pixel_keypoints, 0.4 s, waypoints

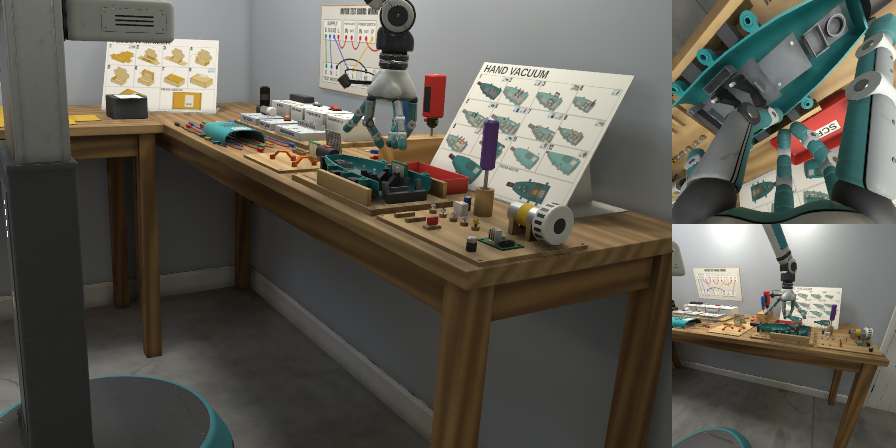R 107 -172 1454, -6 96 28, 88 -8 47, 16, tips 0 -16 146, 110 -36 132, 9 13 146, -9 13 146, -111 -36 130. Base. Camera 1179, 4 -96 -27

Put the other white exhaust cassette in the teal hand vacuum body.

R517270588509350587519350584t500501500i504499496m500499499r500500500l499500500 B500500500
